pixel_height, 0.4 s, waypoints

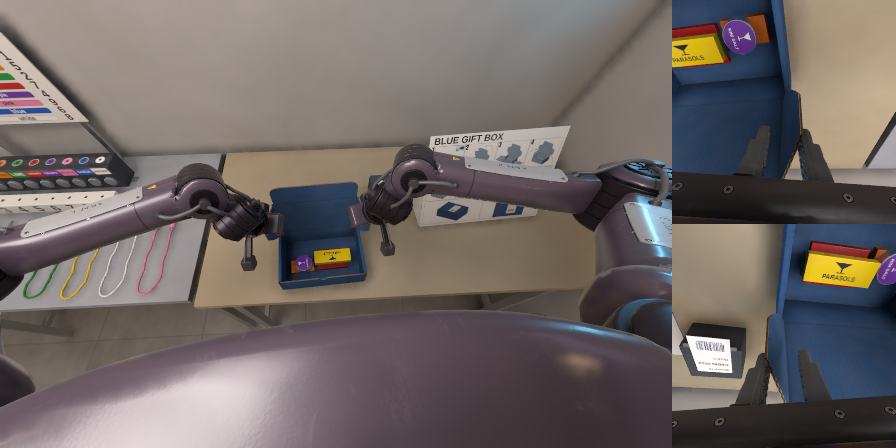R 72 579 351, -13 91 40, -95 0 -31, 28. L -169 580 324, 4 90 43, -100 -1 10, 29. Base. Camera 774, 0 87 49, 100 0 0

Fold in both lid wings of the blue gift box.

R351220191500499500499 L282227190499501500499 B500500500
